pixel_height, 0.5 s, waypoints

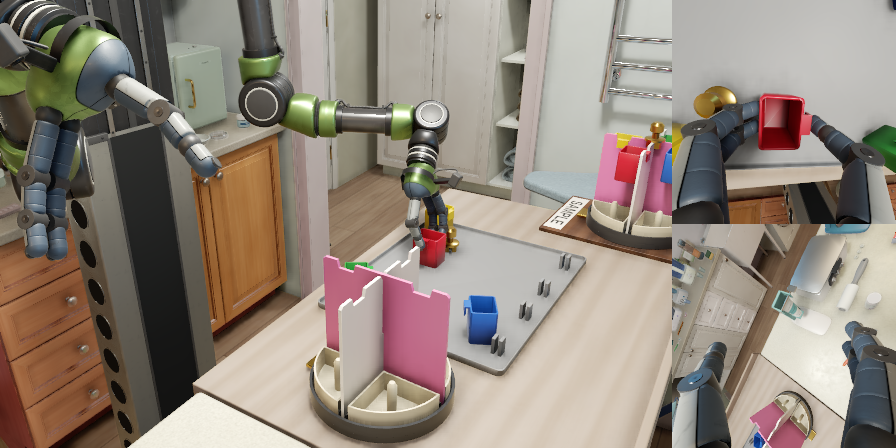R -171 185 443, 36 73 -59, -90 44 -1, 126, tips 0 -75 146, 12 74 147, -12 74 147. L 172 569 1126, 13 96 -26, -58 -14 -80, 49, tips 0 34 145, 12 -33 146, -12 -33 146. Base. Camera 629, -1 43 90, 100 3 0

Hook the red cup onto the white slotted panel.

R119200443501500500500 L428223091503515491485t500485497i500513498m500513498 B500500500
